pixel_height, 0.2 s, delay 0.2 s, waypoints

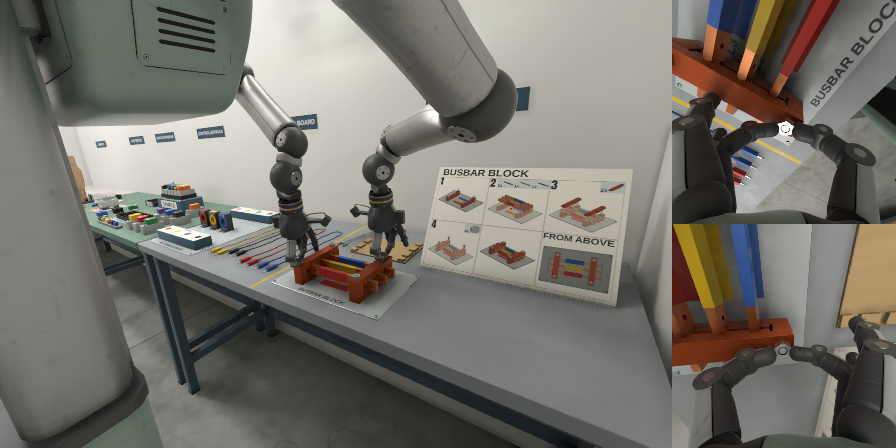R 112 322 746, 7 99 10, 55 -13 82, 13, tips 0 -17 128, 23 78 144, 0 13 130, -23 83 143. L -119 323 745, 2 99 13, -21 14 -97, 13, tips 0 18 129, 23 -77 145, 0 -13 130, -23 -78 145. Base. Camera 387, -2 29 96, 100 7 0

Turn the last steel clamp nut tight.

R385255063500426500513t500493500i500511494m500509500r500509495 L299260064500426500514t500508500i500491495m500491500r500491495 B500500500
